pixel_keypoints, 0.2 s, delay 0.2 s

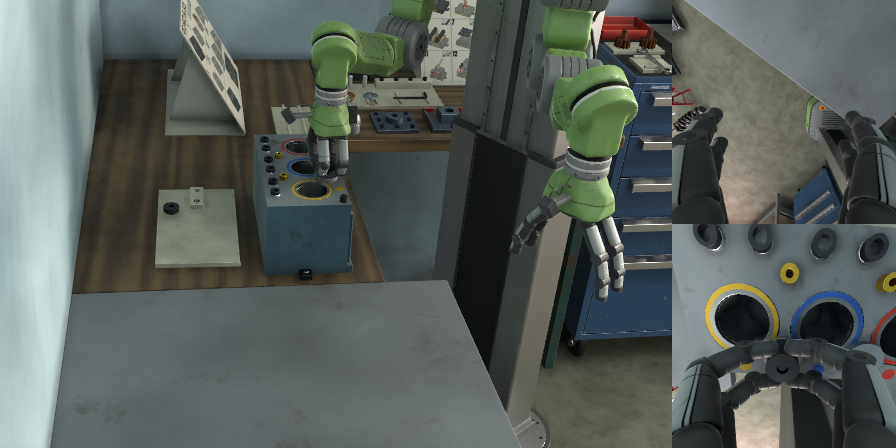R -19 -98 1846, -6 86 51, -25 -50 83, 5, tips 18 -12 128, 18 8 129, -18 8 128, -18 -10 129. L 326 57 1368, -6 86 51, -67 -41 61, 126, tips 18 74 147, 18 -74 147, -18 -74 147, -18 74 147. Base. Camera 1017, 6 -86 -51

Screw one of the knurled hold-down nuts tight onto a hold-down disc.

R493337499486425501491420498t500505497i500491495m500491495r500510494 L742448500686526500770593500 B500500500
